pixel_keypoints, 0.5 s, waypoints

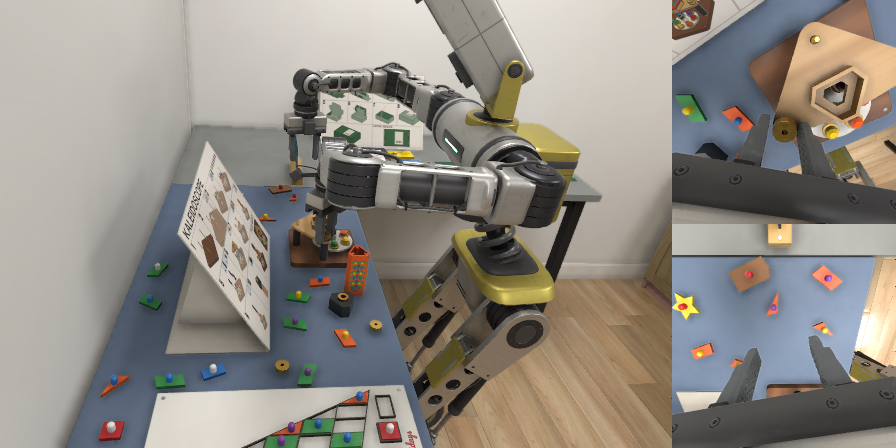R -93 -196 1388, -8 87 49, 94 -10 33, 56. L -26 23 1146, -9 86 50, 57 -36 74, 33. Base. Camera 675, 9 -87 -49

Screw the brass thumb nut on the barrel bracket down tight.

R469336500 L492445500484505500493522499 B500500500
